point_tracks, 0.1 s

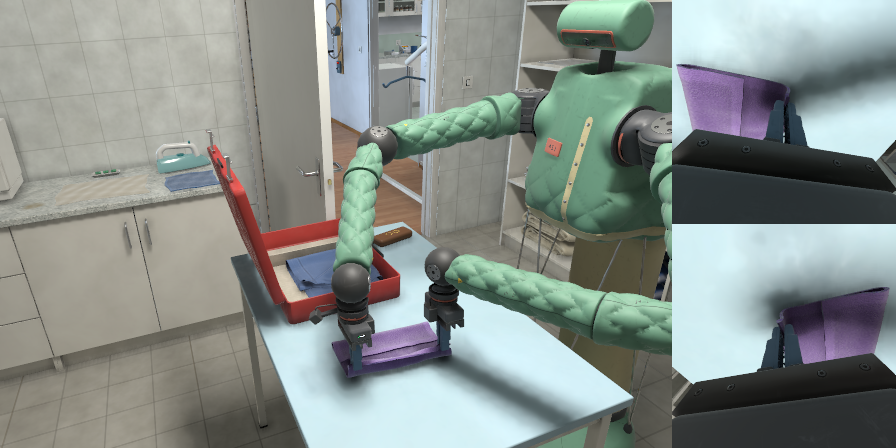R 47 324 1135, 7 94 34, -28 -31 91, 4. L 262 292 1186, 7 94 34, 28 31 -91, 4. Base. Camera 808, -4 -91 -41
0: (352.4, 317.1, 1.095)
1: (356.9, 365.0, 1.124)
2: (353.7, 359.1, 1.146)
10: (442.7, 299.2, 1.145)
11: (444.7, 345.2, 1.175)
12: (440.0, 339.9, 1.197)
base: (0.000, 0.000, 0.000)

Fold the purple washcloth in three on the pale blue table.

0: (348.7, 308.7, 1.113)
1: (354.4, 357.3, 1.136)
2: (351.8, 353.1, 1.155)
10: (436.8, 290.8, 1.164)
11: (440.9, 337.4, 1.188)
12: (437.1, 333.7, 1.206)
